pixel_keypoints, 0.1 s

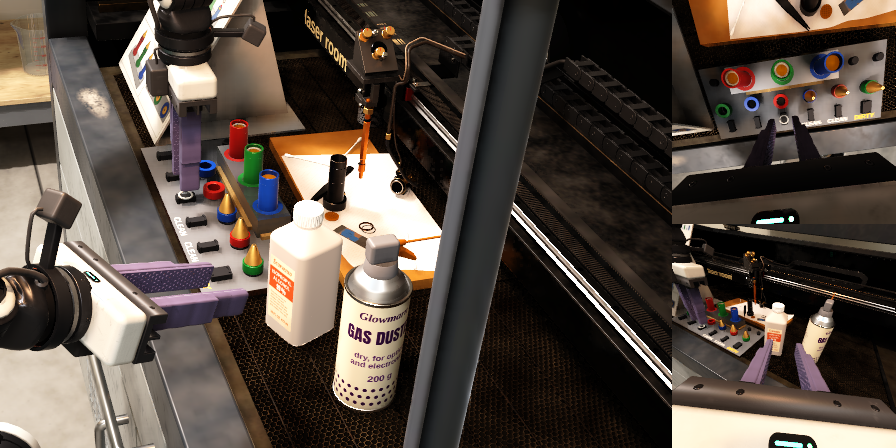R -115 62 924, 63 -2 78, 70 46 -55, 41. L -195 -66 1253, -8 82 57, 36 55 -75, 31. Base. Camera 726, 8 -82 -57

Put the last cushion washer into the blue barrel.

R279610500360572500400619500 L349303502355442502345412502
